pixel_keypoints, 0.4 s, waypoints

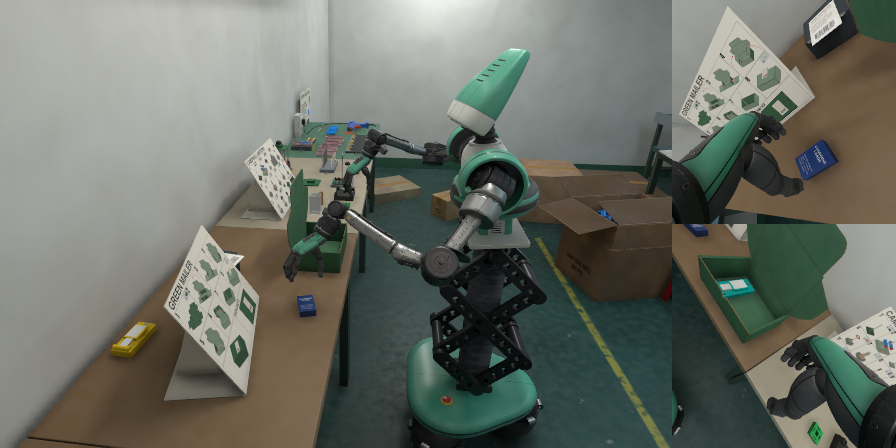R 96 -140 1856, 14 88 45, -94 26 -22, 60, tips 15 9 124, 21 85 125, 4 84 125, -12 85 122, -28 87 109. L -92 153 1376, 4 97 22, 98 -7 17, 73, tips 15 -2 124, 21 -91 126, 4 -91 125, -13 -92 121, -27 -90 109. Base. Camera 824, 0 -91 -41

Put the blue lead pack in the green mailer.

R519406500t500500500i500501500m500500499r500500500l500500500 L468560528486612528454617527t500500500i500500500m500500500r500500500l500497499 B500500500
